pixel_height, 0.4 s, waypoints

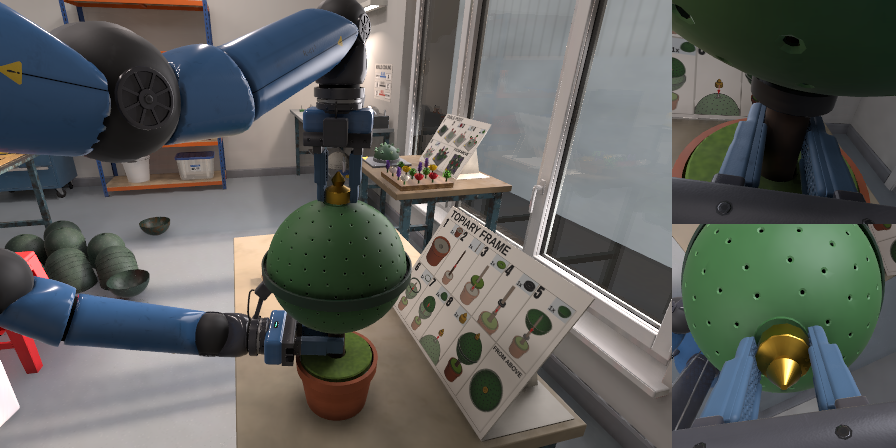R 5 184 562, 0 100 0, 99 0 -13, 39. L 4 459 562, 100 4 2, 2 0 -100, 29. Base. Camera 595, 0 39 92, 100 -1 0

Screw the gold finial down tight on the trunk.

R337191411500502500515 L335337136500500500471 B500500500
